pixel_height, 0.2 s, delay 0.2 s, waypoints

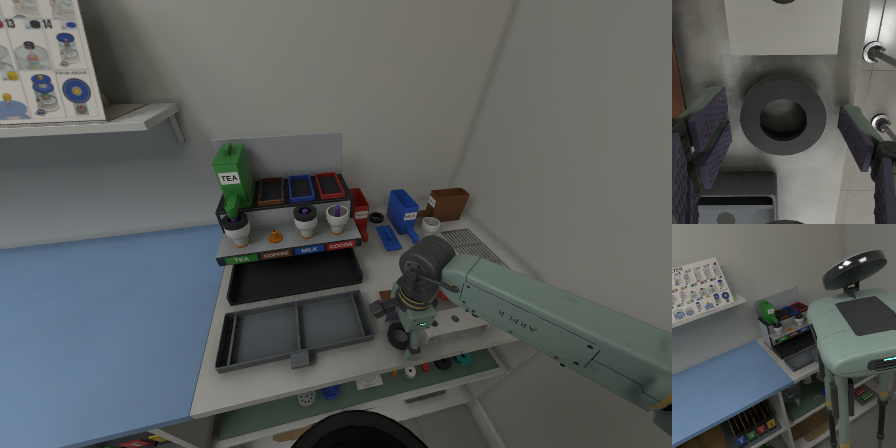R 151 523 254, 0 100 0, 19 0 -98, 79. Base. Head 13 38. Camera 547, 0 62 79, 100 0 0

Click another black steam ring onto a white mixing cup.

R400333023501498500454 B500500500 E505499
